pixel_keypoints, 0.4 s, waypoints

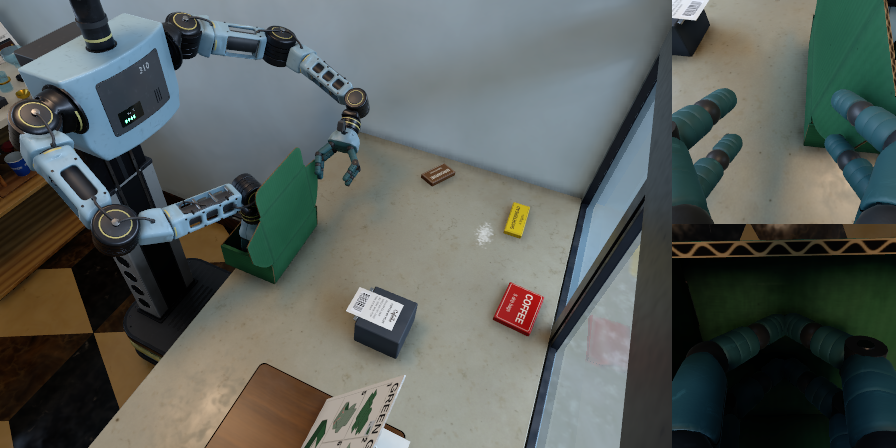R -207 72 1308, 1 68 73, 45 -65 61, 0, tips 18 -4 130, 19 6 130, -19 5 130, -19 -5 130. L -7 -131 1301, -30 93 -19, -94 -25 23, 63, tips 18 39 131, 19 -40 131, -19 -40 131, -19 40 131. Base. Camera 1024, 0 -68 -73

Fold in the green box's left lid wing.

R418499507422547507426539507t500512494i500481490m500481490r500520489 L495365510469420508501430510t500501500i500500500m500500500r500500500 B499500500
